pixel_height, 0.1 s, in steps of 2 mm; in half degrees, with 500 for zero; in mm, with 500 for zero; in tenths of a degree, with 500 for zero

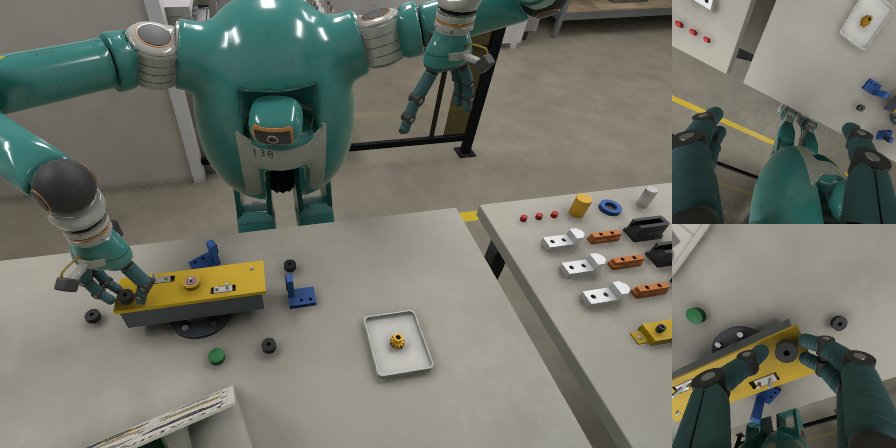R -344 594 425, 1 100 0, -98 1 20, 33, tips 0 -26 146, 12 24 146, -12 25 147. L 188 396 689, 0 100 -1, -81 -1 -59, 126, tips 0 75 145, 12 -74 147, -12 -74 147. Base. Camera 1548, 1 70 71, 100 -2 0

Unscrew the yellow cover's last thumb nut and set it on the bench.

R124294477501556500501t500500500i500500500m500500500 L435112576
